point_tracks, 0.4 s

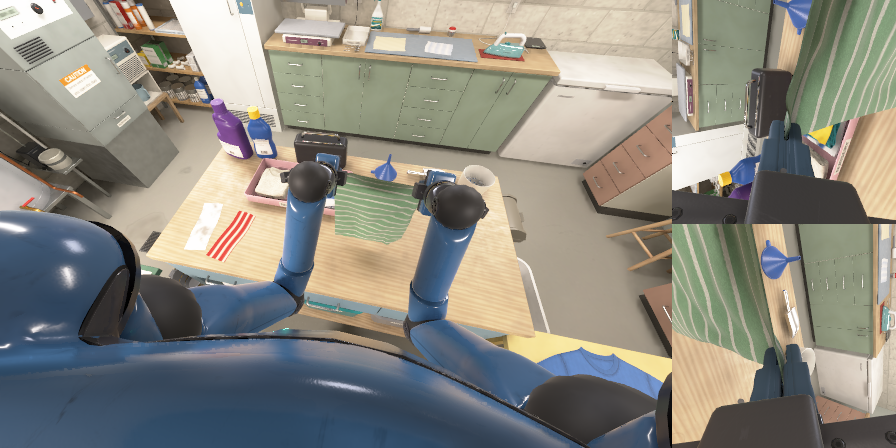R 232 -97 587, 12 -31 94, 14 -93 -32, 6. L -1 -144 618, 22 -30 93, -15 93 34, 2. Base. Camera 851, 0 -53 -85
0: (437.6, 194.6, 0.474)
1: (422.2, 190.9, 0.591)
2: (424.9, 181.0, 0.583)
10: (323.2, 175.4, 0.507)
11: (334.1, 174.9, 0.622)
12: (335.3, 166.9, 0.614)
base: (0.000, 0.000, 0.000)

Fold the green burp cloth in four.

0: (437.7, 194.6, 0.474)
1: (422.6, 189.7, 0.590)
2: (424.7, 182.1, 0.584)
10: (323.2, 175.4, 0.507)
11: (334.2, 174.5, 0.622)
12: (335.2, 167.2, 0.615)
